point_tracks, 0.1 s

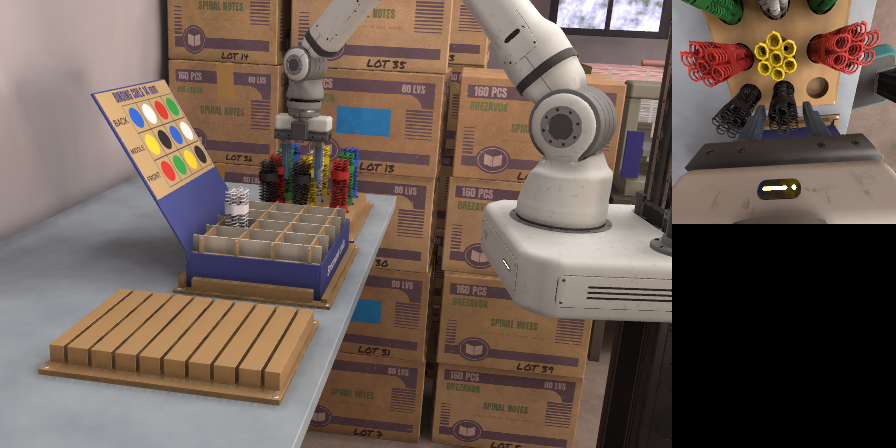R -70 -104 1524, -4 96 28, 98 9 -16, 53. Base. Camera 447, 4 -96 -28
0: (302.8, 115.1, 1.491)
1: (284.0, 171.5, 1.530)
2: (318.2, 174.4, 1.518)
base: (0.000, 0.000, 0.000)

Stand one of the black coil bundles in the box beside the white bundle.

0: (302.9, 115.0, 1.491)
1: (287.4, 171.7, 1.529)
2: (314.6, 174.0, 1.520)
